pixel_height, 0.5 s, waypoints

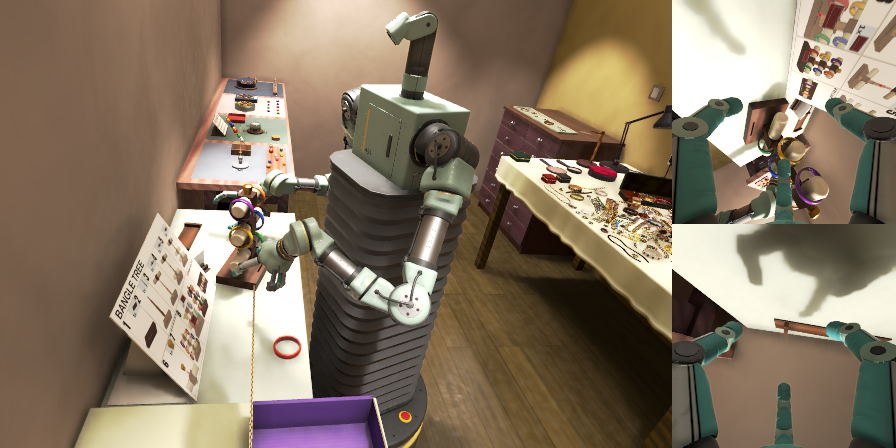R -313 802 1417, -76 64 11, -32 -21 -92, 104, tips 0 -60 147, 52 30 147, -52 30 147. L -137 709 951, -54 75 38, -76 -23 -61, 103, tips 0 60 147, 52 -30 147, -52 -30 147. Base. Camera 890, 6 49 87, 99 -11 0

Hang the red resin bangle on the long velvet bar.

R227211088500500500501t500500500i500500500m500500500 L285312111436527535501t500500500i500500500m500500500 B500500500
